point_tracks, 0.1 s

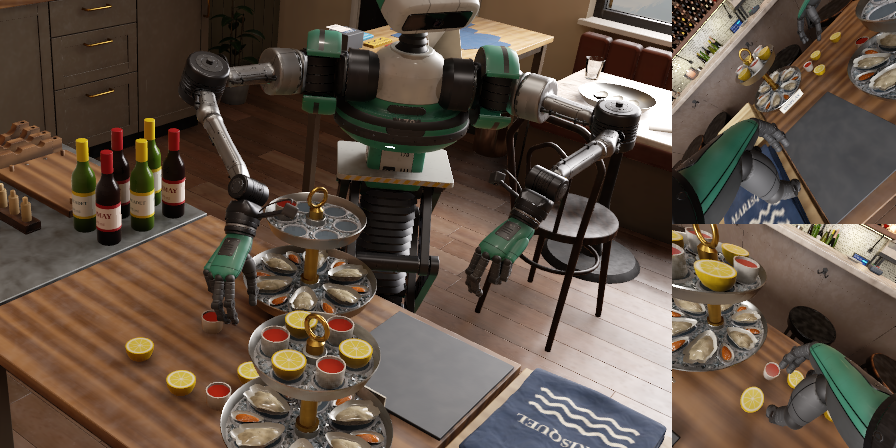R -177 158 1598, 13 92 36, -47 38 -79, 57, tips 15 11 124, 24 83 125, 7 84 125, -10 40 66, -21 39 59. L 292 114 1653, -9 88 47, 75 -25 61, 50, tips 15 -14 125, 24 -79 125, 6 -79 125, -10 -40 66, -21 -39 60. Base. Camera 1061, 9 -88 -46
0: (229.3, 249.0, 1.554)
1: (252.0, 298.2, 1.629)
2: (228.7, 317.2, 1.567)
3: (0.015, 0.011, 0.124)
4: (0.024, 0.083, 0.125)
5: (0.007, 0.084, 0.125)
6: (-0.010, 0.040, 0.066)
7: (-0.021, 0.039, 0.059)
10: (497.0, 227.9, 1.596)
11: (497.6, 276.9, 1.674)
12: (474.1, 287.6, 1.632)
13: (0.015, -0.014, 0.125)
14: (0.024, -0.079, 0.125)
15: (0.006, -0.079, 0.125)
16: (-0.010, -0.040, 0.066)
17: (-0.021, -0.039, 0.060)
base: (0.000, 0.000, 0.000)

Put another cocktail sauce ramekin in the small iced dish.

0: (212.9, 273.9, 1.548)
1: (239.5, 324.8, 1.613)
2: (211.5, 342.8, 1.556)
6: (-0.010, 0.040, 0.065)
10: (497.1, 227.9, 1.597)
11: (497.7, 276.9, 1.675)
12: (474.0, 287.6, 1.632)
13: (0.015, -0.014, 0.124)
14: (0.024, -0.079, 0.126)
16: (-0.010, -0.040, 0.065)
